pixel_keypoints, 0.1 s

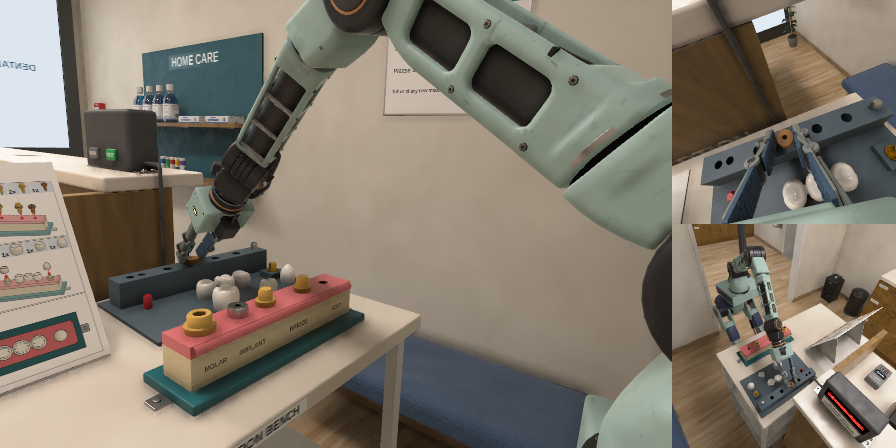R -286 55 843, -54 54 65, 72 -11 69, 29. Camera 315, 4 -98 -20

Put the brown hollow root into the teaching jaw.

R379481497353532509362530486
